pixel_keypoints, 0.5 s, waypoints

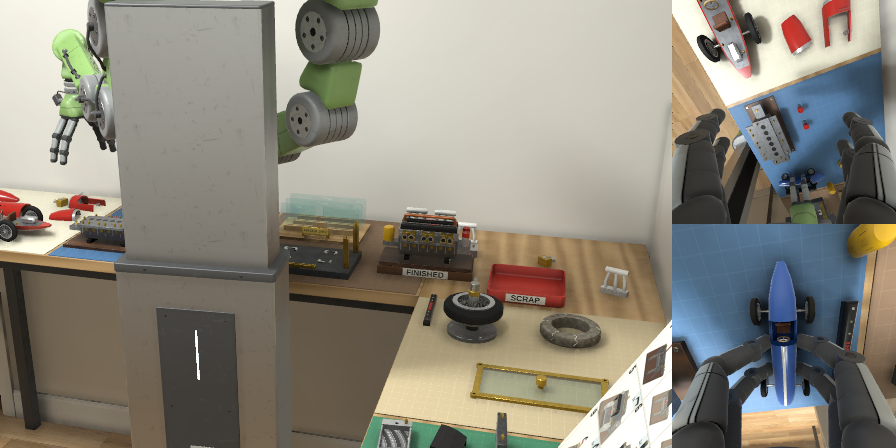R -327 41 1993, 0 94 33, 94 12 -33, 23, tips 18 -19 146, 18 19 146, -18 19 146, -18 -19 146. L -623 -178 2059, 0 94 33, 59 -27 76, 126, tips 18 74 147, 18 -74 147, -18 -74 147, -18 74 147. Base. Camera 733, 0 -94 -34

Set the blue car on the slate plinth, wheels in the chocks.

R358394483357467482367468485t500522490i500469484m500469484r500531485 L244320500 B500500500
